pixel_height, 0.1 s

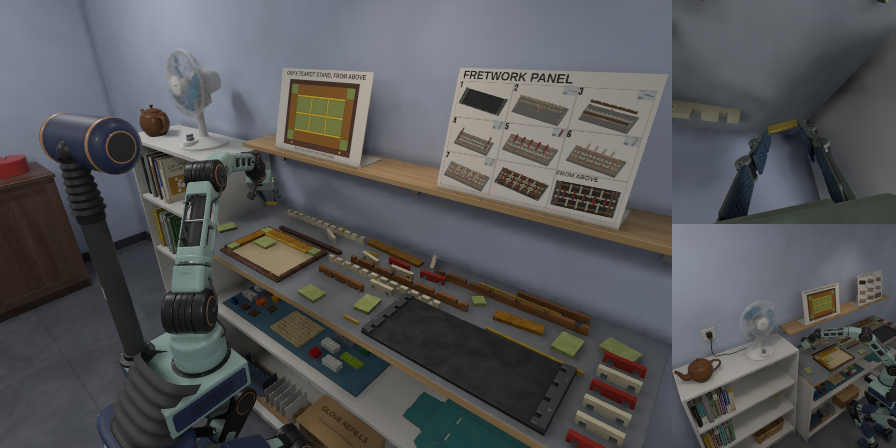R -300 636 1580, 8 78 62, -99 1 12, 49. Base. Camera 694, -2 43 90, 100 4 0

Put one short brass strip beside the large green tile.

R270200069495483501489 B500500500
